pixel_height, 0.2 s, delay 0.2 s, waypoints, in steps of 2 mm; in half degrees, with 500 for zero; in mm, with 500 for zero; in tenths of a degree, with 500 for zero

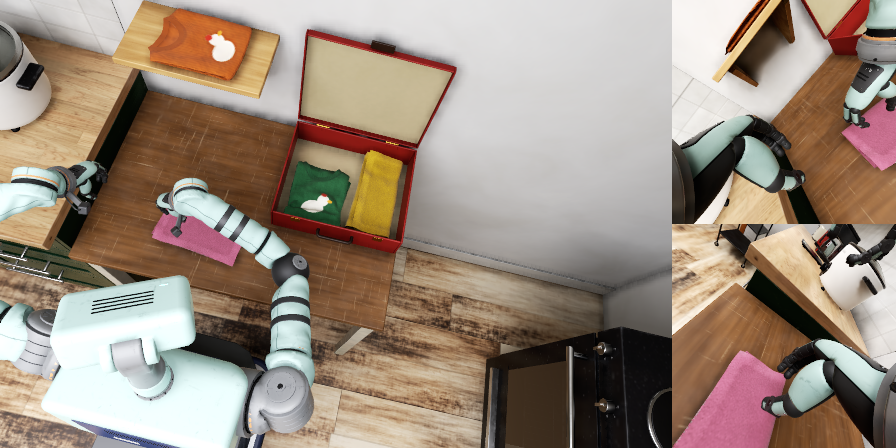R -295 1128 476, 7 100 -4, -86 8 50, 38, tips 13 14 105, 18 65 106, 3 64 105. L -445 993 481, 0 100 1, -23 1 -97, 32, tips 13 -17 104, 18 -62 105, 3 -61 105. Base. Camera 2036, 11 92 38, 99 -12 0

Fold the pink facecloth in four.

R162211439499483497501t500501500i500500500m500500500 L097187521500500499501t500500500i500500500m500500500 B500500500
